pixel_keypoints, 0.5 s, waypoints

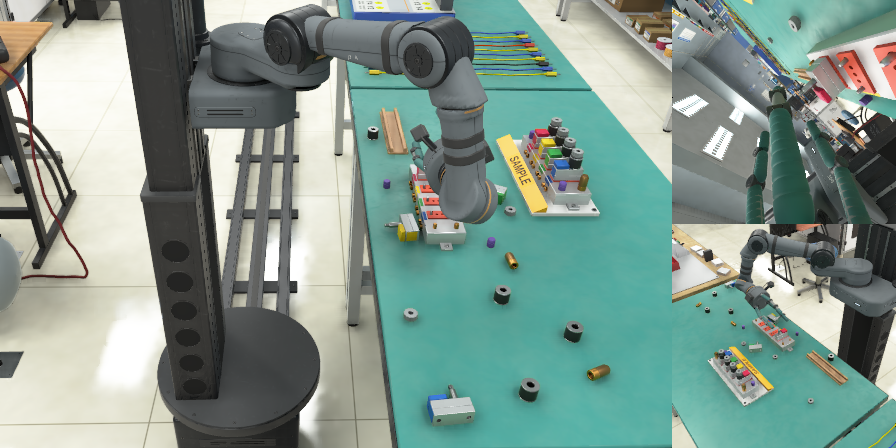R 203 -177 1332, -3 -46 89, -4 89 46, 78. Base. Camera 759, 3 -81 -58

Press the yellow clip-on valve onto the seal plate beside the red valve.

R610400500603331500597401500 B501559500
